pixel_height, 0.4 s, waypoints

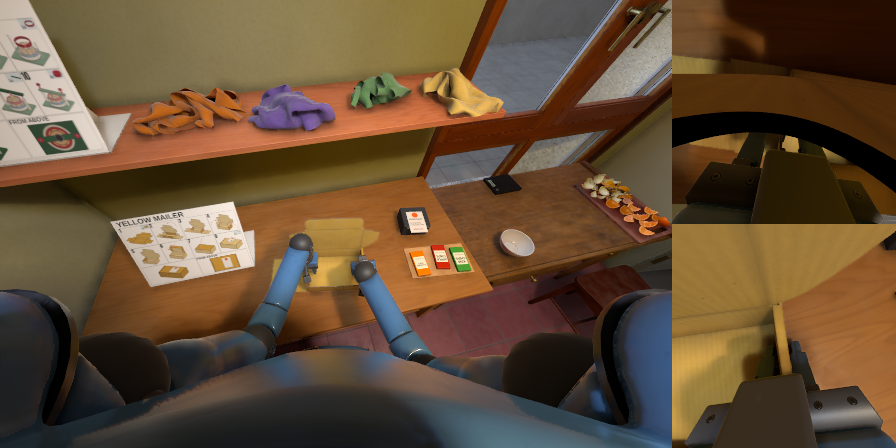R 111 889 398, 7 85 52, 99 -12 5, 22. L -117 879 366, 0 100 1, 100 0 0, 45. Base. Head 0 56. Camera 914, 0 83 56, 100 0 0

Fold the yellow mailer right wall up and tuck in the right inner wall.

R361263010503502502499 L299261107499500498505 B500500500 E501500
